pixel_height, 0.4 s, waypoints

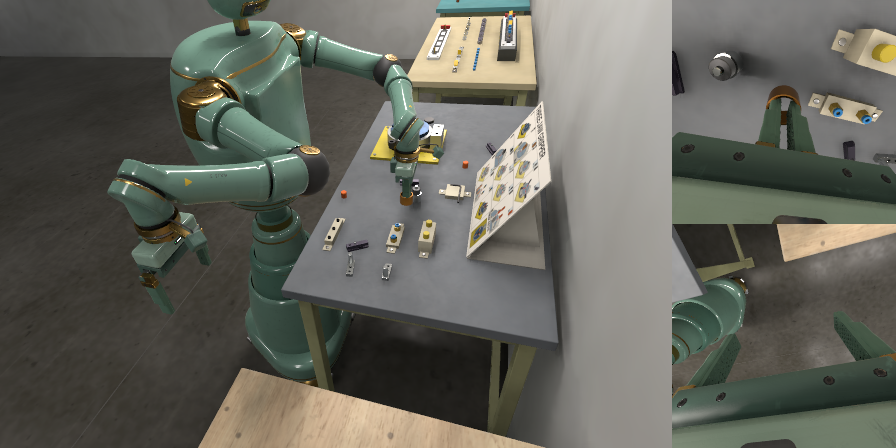R -326 531 520, 0 100 0, -31 0 -95, 110. L 139 724 1008, 0 100 0, -28 0 -96, 9. Base. Camera 805, -6 63 77, 100 10 0

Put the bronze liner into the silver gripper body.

R186280274500500500500 L408157138501483501507 B500500500
